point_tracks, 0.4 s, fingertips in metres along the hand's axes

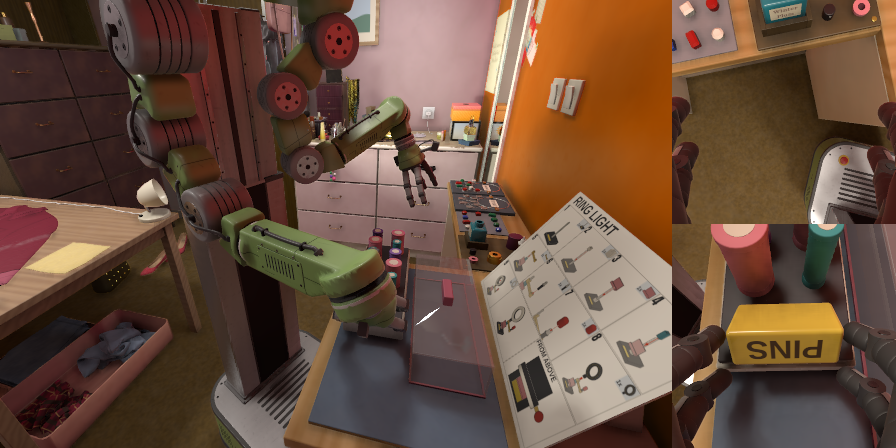R 71 175 606, 18 40 90, 97 9 -23, 81, tips 18 -49 147, 18 48 147, -18 48 147, -18 -49 147. L 271 -97 952, 41 88 25, -46 44 -77, 126, tips 18 74 147, 18 -74 147, -18 -74 147, -18 74 147. Base. Camera 495, -3 -89 -45
0: (366.0, 301.6, 0.498)
1: (346.1, 308.2, 0.617)
2: (397.5, 316.3, 0.594)
3 thumb: (0.018, -0.049, 0.147)
4 index: (0.018, 0.048, 0.147)
5 middle: (-0.018, 0.048, 0.147)
6 ring: (-0.018, -0.049, 0.147)
10: (409.1, 155.2, 0.921)
11: (416.6, 200.5, 0.896)
12: (428.3, 183.3, 1.008)
13 thumb: (0.018, 0.074, 0.147)
14 index: (0.018, -0.074, 0.147)
15 middle: (-0.018, -0.074, 0.147)
16 ring: (-0.018, 0.074, 0.147)
base: (0.000, 0.000, 0.000)

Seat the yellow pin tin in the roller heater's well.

0: (366.0, 301.6, 0.498)
1: (349.3, 308.7, 0.616)
2: (394.1, 315.8, 0.595)
3 thumb: (0.018, -0.043, 0.147)
4 index: (0.018, 0.041, 0.147)
5 middle: (-0.018, 0.040, 0.147)
6 ring: (-0.018, -0.041, 0.147)
10: (409.1, 155.2, 0.921)
11: (416.7, 200.5, 0.895)
12: (428.3, 183.3, 1.008)
